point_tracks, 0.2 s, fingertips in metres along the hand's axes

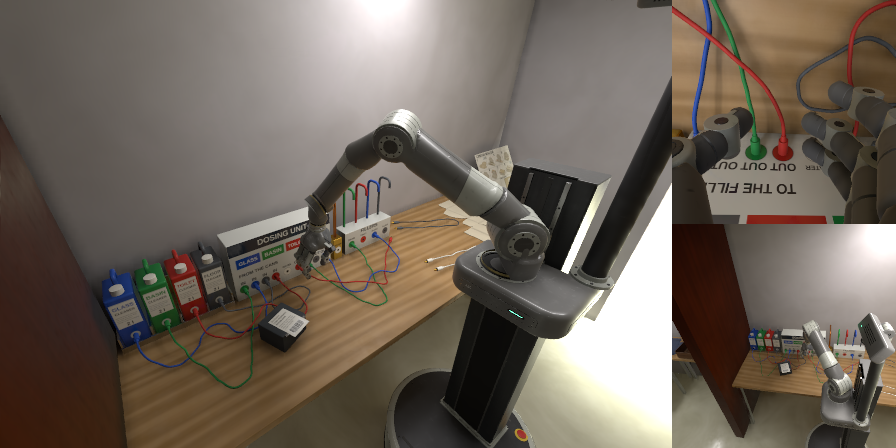R -84 160 1192, -9 83 55, -79 28 -54, 45, tips 0 -41 175, 30 48 182, 0 27 178, -30 31 178. Base. Camera 841, -1 -88 -48
0: (315.5, 239.3, 1.125)
1: (320.5, 260.7, 1.209)
2: (306.8, 266.4, 1.174)
3 thumb: (0.000, -0.041, 0.175)
4 index: (0.030, 0.048, 0.182)
5 middle: (0.000, 0.027, 0.178)
6 ring: (-0.030, 0.031, 0.178)
base: (0.000, 0.000, 0.000)

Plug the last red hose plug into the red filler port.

0: (322.6, 237.9, 1.114)
1: (325.2, 261.4, 1.192)
2: (311.4, 265.8, 1.154)
3 thumb: (0.000, -0.041, 0.176)
6 ring: (-0.030, 0.031, 0.179)
